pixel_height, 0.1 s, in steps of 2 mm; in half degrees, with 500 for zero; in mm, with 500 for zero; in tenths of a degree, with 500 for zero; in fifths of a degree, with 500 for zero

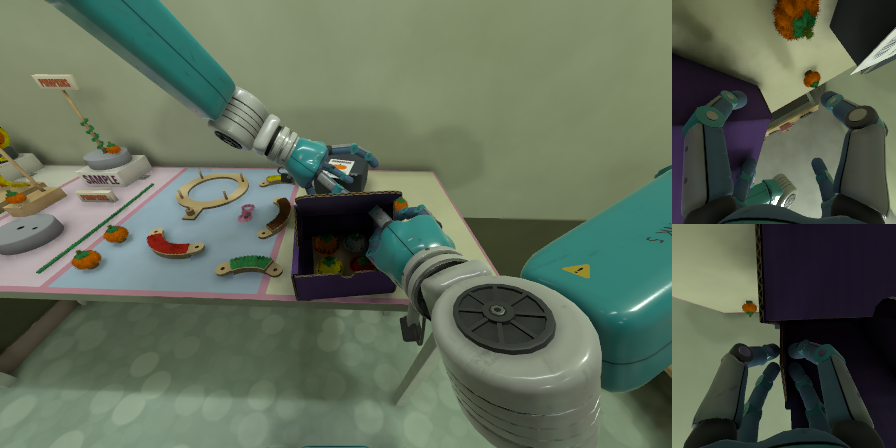R 77 211 246, -8 34 94, -70 -69 19, 18, tips 0 -16 123, 16 0 123, 0 16 123, -16 0 123. L 31 218 357, 83 55 -2, -10 19 98, 103, tips 0 58 123, 58 0 123, 0 -58 123, -58 0 123. Base. Head 0 40. Camera 1096, 0 64 76, 100 0 0

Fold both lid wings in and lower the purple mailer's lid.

R391226443501495502502t500499500i501500500m500500500r500500500 L352189439500500500501t500500500i500500500m500500500r500500500 B500500500 E500500
